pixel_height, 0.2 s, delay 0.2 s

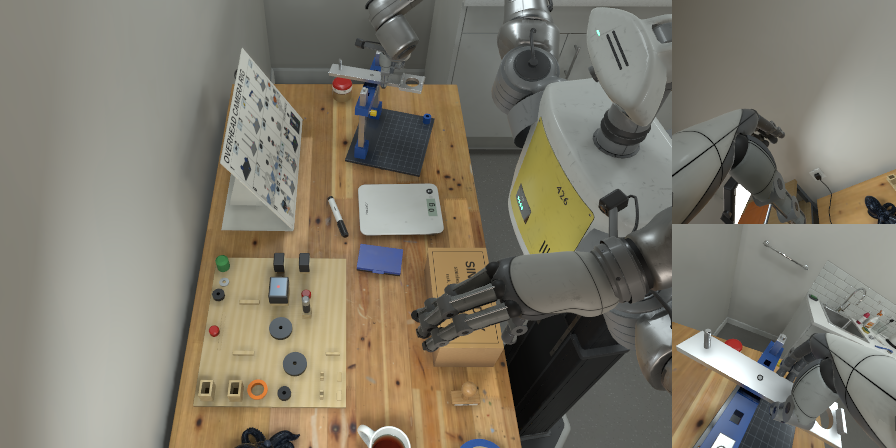R 129 996 1218, -11 99 3, 27 0 96, 34, tips 14 24 134, 26 74 135, 7 74 135, -11 46 60. L 145 570 280, -48 87 -11, 86 49 15, 104, tips 9 10 133, 25 -112 135, 6 -113 135, -11 -113 131. Base. Camera 1229, 0 81 59, 100 0 0

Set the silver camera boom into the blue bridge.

R385078223500500500485t498530491i498485495m499486494r500499500 L468324659 B500500500
